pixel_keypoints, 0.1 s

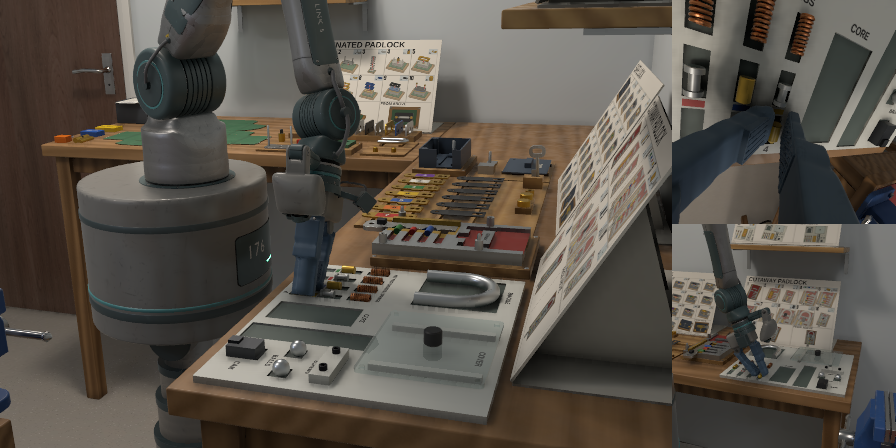R -43 89 1108, -12 99 -12, -30 -15 -94, 12. Base. Camera 423, -3 -96 -29

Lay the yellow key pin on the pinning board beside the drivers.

R479456497472582499464579495 B500500500
